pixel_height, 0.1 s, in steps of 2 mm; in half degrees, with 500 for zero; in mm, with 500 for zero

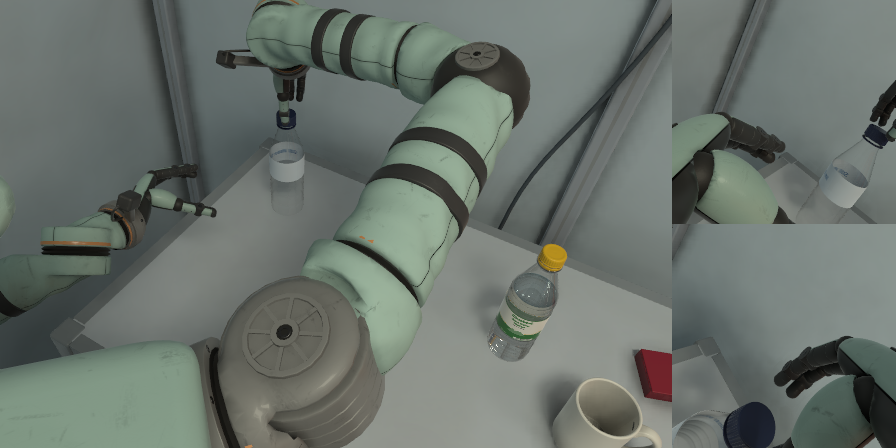R -47 498 743, 0 100 0, 18 0 98, 55, tips 13 6 104, 20 73 106, 5 73 105. L -170 545 588, 86 31 41, 44 0 -90, 81, tips 13 10 103, 18 -88 105, 3 -89 106. Camera 1494, 4 72 70, 100 -5 0

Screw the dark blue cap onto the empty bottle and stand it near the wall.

R289088513500500500505t500497500i500502500m500503500 L199189474t500500500i500499500m500500500
